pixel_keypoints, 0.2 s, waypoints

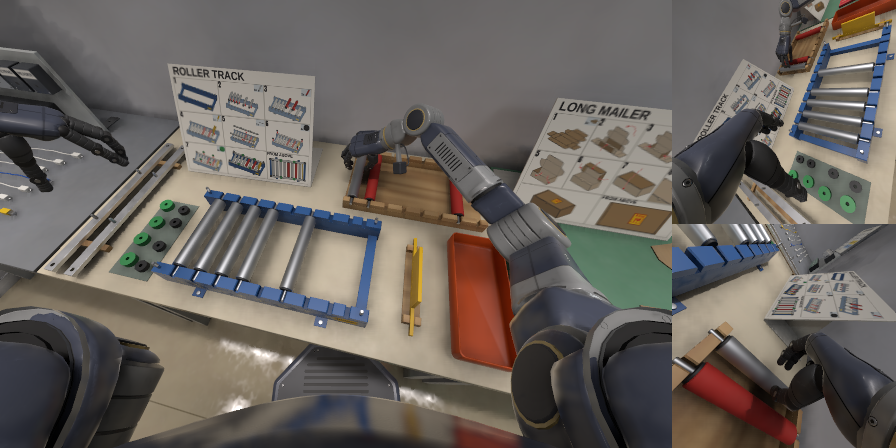R 69 -175 710, -4 28 96, -98 -21 1, 33, tips 15 22 125, 23 70 125, 6 70 125, -10 40 66, -21 39 60. L -448 -93 417, 0 56 83, -82 48 -32, 96, tips 15 12 123, 21 -106 124, 4 -106 125, -13 -107 122, -28 -104 102. Base. Head 0 56. Camera 559, 0 -56 -83

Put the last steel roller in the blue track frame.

R528386522528422519514417519t500506499i500498500m500498500r500500499l500500499 L171323500 B500500500 E500500
